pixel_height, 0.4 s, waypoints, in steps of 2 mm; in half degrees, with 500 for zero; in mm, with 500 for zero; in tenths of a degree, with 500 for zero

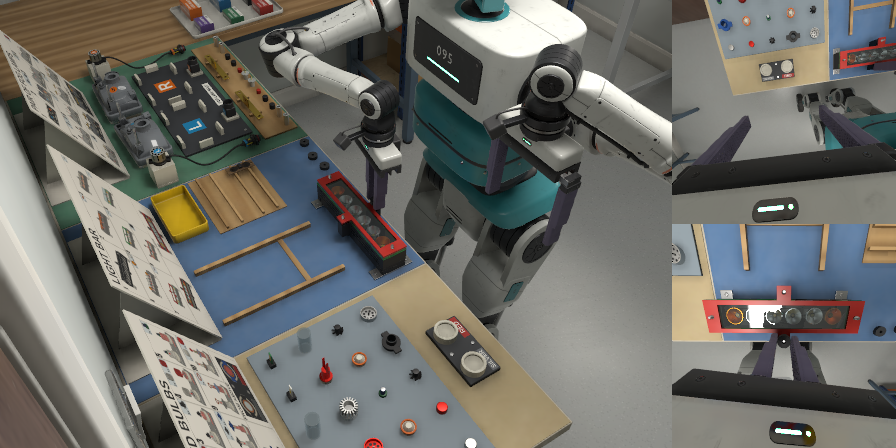R 64 1004 1051, 0 100 0, -38 0 92, 24. L 284 766 769, 0 100 0, -51 0 86, 128. Base. Camera 1908, -2 72 70, 100 2 0

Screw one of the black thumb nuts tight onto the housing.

R375198452500580499490 L520209571 B500500500
